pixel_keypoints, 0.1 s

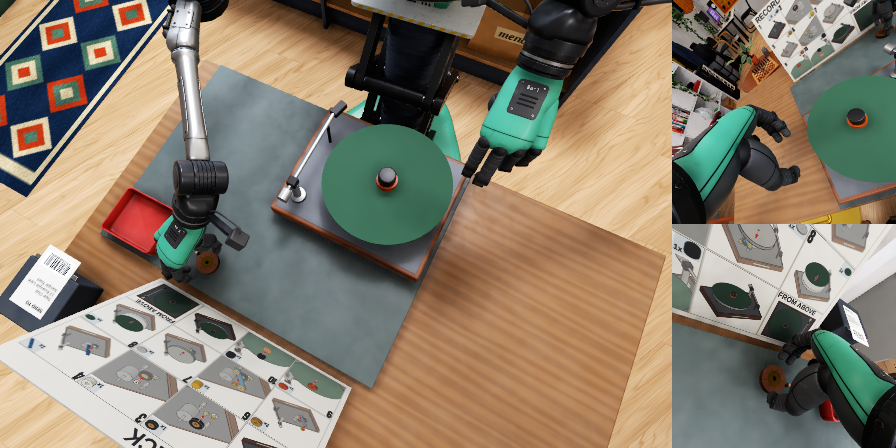R -253 69 729, 6 30 95, -74 65 -16, 49, tips 15 15 124, 24 79 125, 6 79 125, -10 40 66, -21 39 60. L 209 -99 556, 5 31 95, 40 -88 26, 44, tips 15 -17 124, 24 -76 126, 6 -76 126, -9 -40 66, -21 -39 59. Base. Camera 1588, -6 -30 -95

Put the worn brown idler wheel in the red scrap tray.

R340533518383536515352575514t500500500i500501500m500500500r500500500l500500500 L675321500651366501636426499t500500500i500500500r500500500l500500500 B500500500
